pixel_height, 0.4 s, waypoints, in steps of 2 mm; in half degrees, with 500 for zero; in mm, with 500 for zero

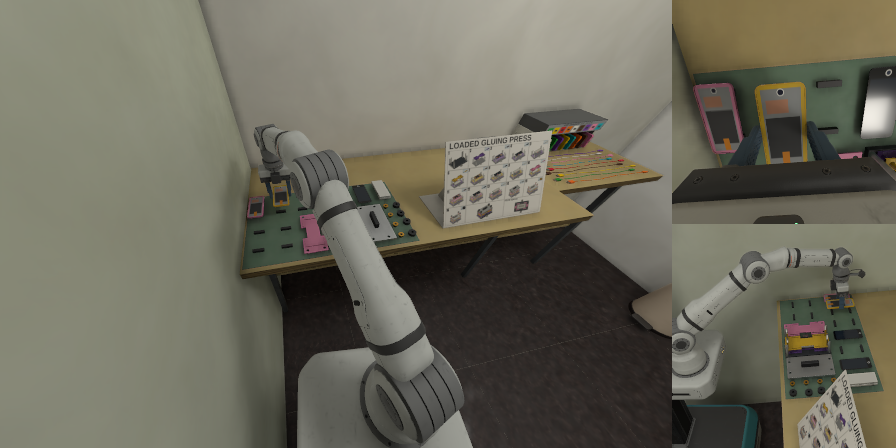R -214 538 688, 0 100 0, 98 0 20, 59. Camera 1456, 0 72 70, 100 0 0

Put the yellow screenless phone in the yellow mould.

R295189483500500500495
